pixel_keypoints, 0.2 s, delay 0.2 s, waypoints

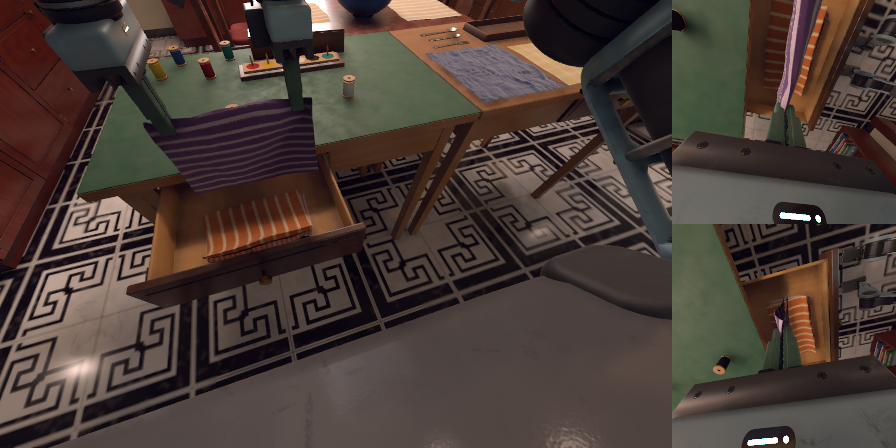R -64 -199 359, 0 55 83, 29 80 -53, 2. L -250 -146 327, 0 55 84, 30 80 -52, 2. Base. Camera 1139, 0 -54 -84

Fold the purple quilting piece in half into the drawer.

R428163551445308534448316542 L245190556319351542320342534 B500500500
